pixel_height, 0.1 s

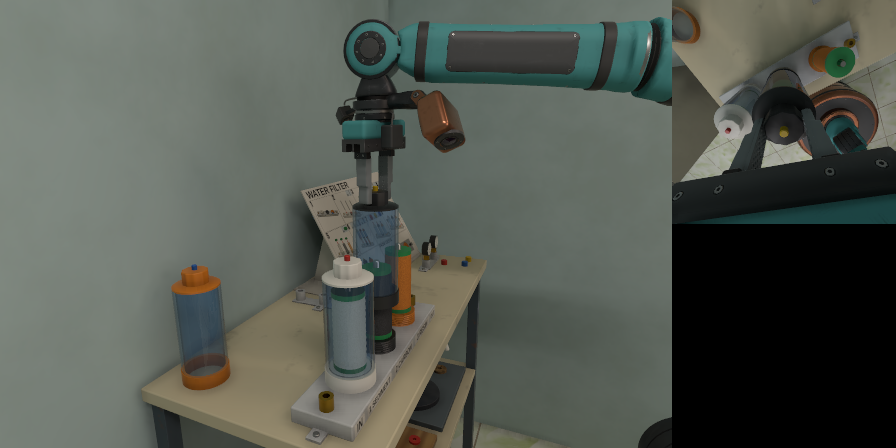R 62 118 712, 0 100 0, 68 0 74, 42. Camera 421, -1 23 97, 100 3 0

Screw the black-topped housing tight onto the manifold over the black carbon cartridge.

R375219260500500500490
